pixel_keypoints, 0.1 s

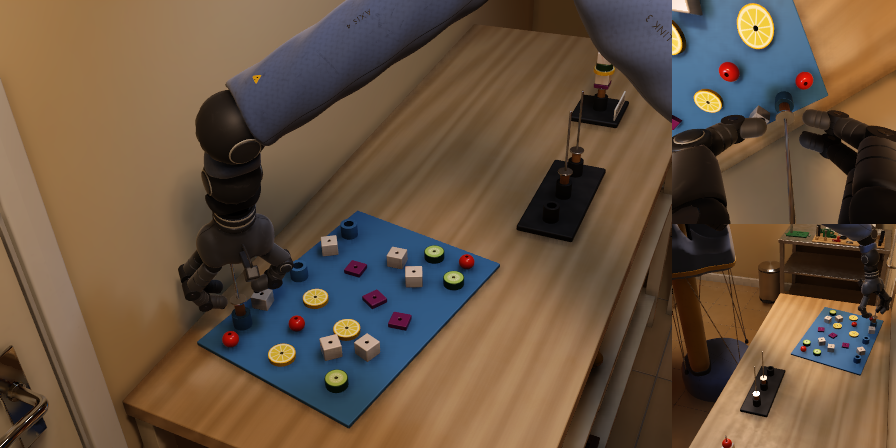R -151 106 1292, -6 65 76, -95 21 -25, 40, tips 0 -32 159, 15 31 160, -15 30 160. Base. Camera 897, -8 -81 -58

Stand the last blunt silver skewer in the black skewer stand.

R402543510424607510384621509t500499500i500501500m500500500 B500500500
